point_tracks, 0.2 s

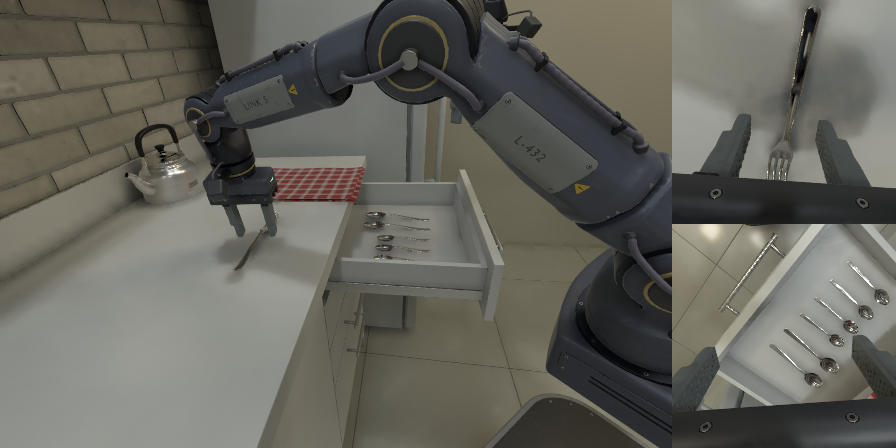R 288 -231 667, 8 87 48, -83 33 -45, 110. L -152 9 615, 10 77 62, -99 2 15, 53. Camera 477, -8 -87 -48
0: (482.7, 44.7, 0.609)
1: (493.9, 105.6, 0.696)
2: (453.9, 116.6, 0.637)
10: (236.6, 173.1, 0.540)
11: (237.0, 228.3, 0.620)
12: (273.7, 227.7, 0.610)

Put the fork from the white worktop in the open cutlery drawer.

0: (483.0, 44.5, 0.609)
1: (494.1, 105.6, 0.696)
2: (454.1, 116.5, 0.637)
10: (236.1, 175.7, 0.545)
11: (236.2, 230.0, 0.625)
12: (272.7, 229.7, 0.615)
